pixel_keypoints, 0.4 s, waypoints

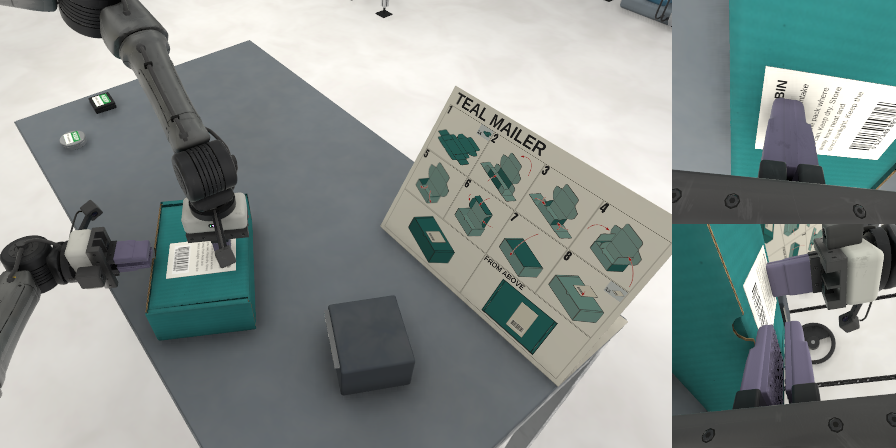R -318 50 843, 99 -9 9, 0 -68 -73, 7. L -188 41 860, 0 68 73, -99 10 -9, 0. Base. Camera 751, 0 -68 -73

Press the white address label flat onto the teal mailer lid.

R195553481279561501265519463 L354454487362532488377530489 B500500500
